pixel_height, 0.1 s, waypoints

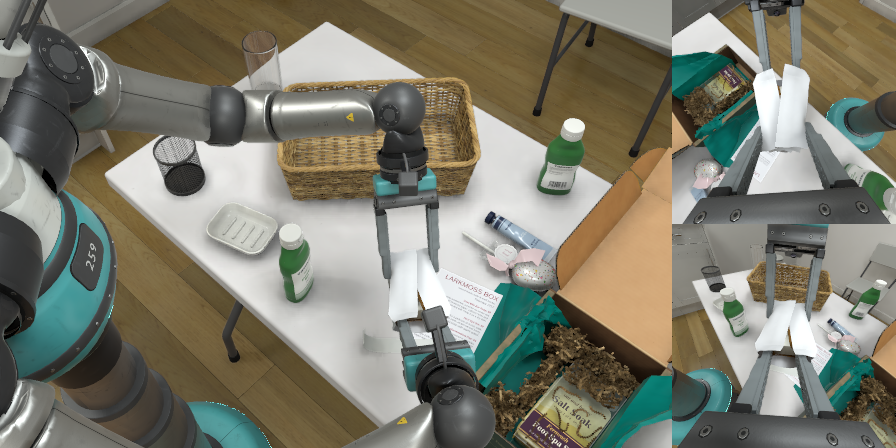R 77 821 436, -10 58 81, 99 0 12, 34. L 70 817 523, 7 85 -53, -99 0 -13, 56. Camera 1029, -4 80 59, 100 4 0

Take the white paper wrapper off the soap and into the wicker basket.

R417318208501500500515 L410268213498500500490
